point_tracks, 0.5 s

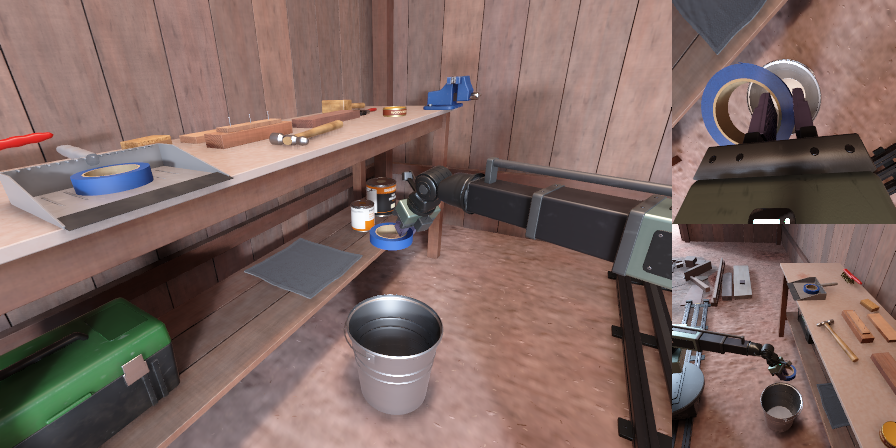R 185 10 902, -18 54 82, 92 -20 34, 23. Camera 923, -6 -92 -39
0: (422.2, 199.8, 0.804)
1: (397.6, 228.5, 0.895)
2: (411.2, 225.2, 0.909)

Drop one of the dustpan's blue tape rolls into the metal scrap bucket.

0: (421.8, 222.2, 0.825)
1: (401.0, 246.5, 0.920)
2: (407.2, 244.9, 0.927)
